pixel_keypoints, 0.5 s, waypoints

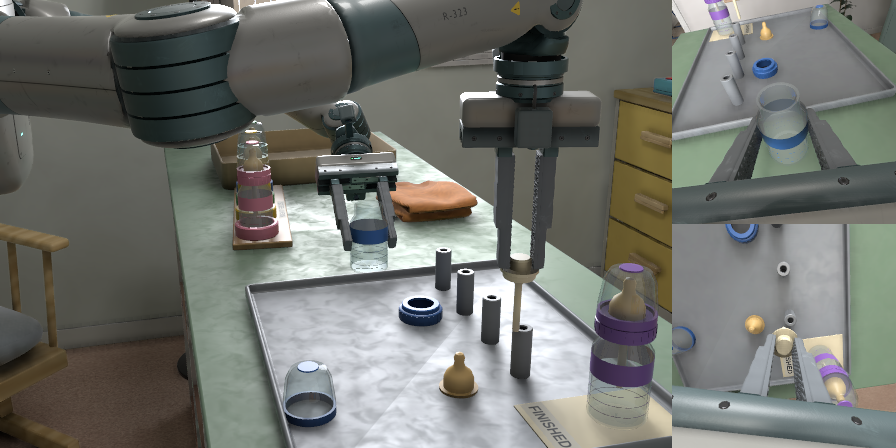R 191 32 810, 2 95 31, 100 0 -8, 23. L 51 23 1179, 13 74 -66, -99 6 -12, 56. Base. Camera 442, -2 -95 -31

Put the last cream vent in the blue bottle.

R629284608609442599642439607 L521437500510522500555518500 B500499500
